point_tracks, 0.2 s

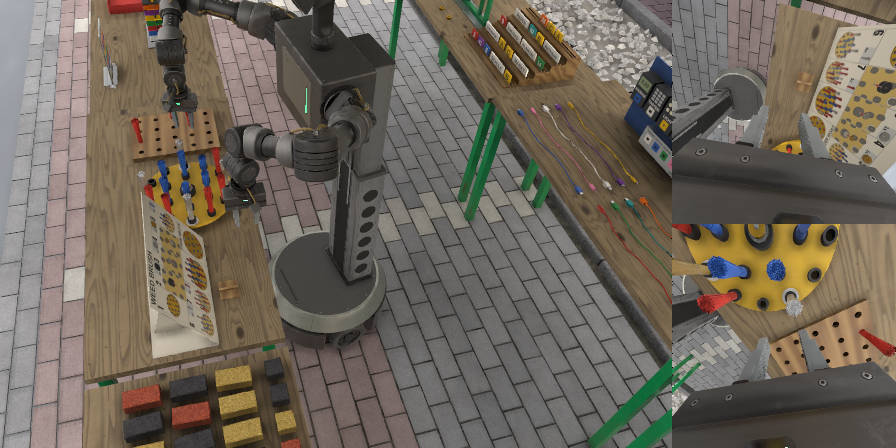R -534 -351 2026, -4 66 75, -100 -2 -4, 42. L -249 -10 1611, -4 66 75, -97 16 -20, 42. Base. Camera 2343, 4 -65 -75
0: (177.7, 95.2, 1.936)
1: (192.2, 123.6, 2.027)
2: (174.6, 123.2, 2.025)
10: (242.7, 189.4, 1.520)
11: (235.0, 221.1, 1.605)
12: (257.0, 217.6, 1.617)
base: (0.000, 0.000, 0.000)

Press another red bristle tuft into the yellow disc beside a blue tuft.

0: (164.3, 90.9, 1.957)
1: (179.1, 119.1, 2.048)
2: (161.6, 118.6, 2.046)
10: (242.9, 189.7, 1.520)
11: (235.2, 221.4, 1.604)
12: (257.2, 217.9, 1.616)
